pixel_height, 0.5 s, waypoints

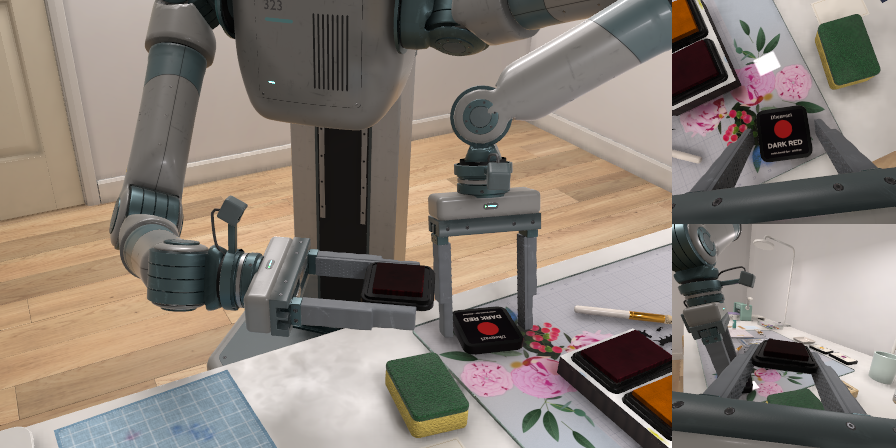R 75 441 634, 99 0 -15, -15 1 -99, 76. L 187 543 717, 5 94 -33, -99 0 -16, 92. Camera 565, 0 49 87, 100 0 0

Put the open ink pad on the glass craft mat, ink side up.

R405293123500500500490 L488295062500500499500
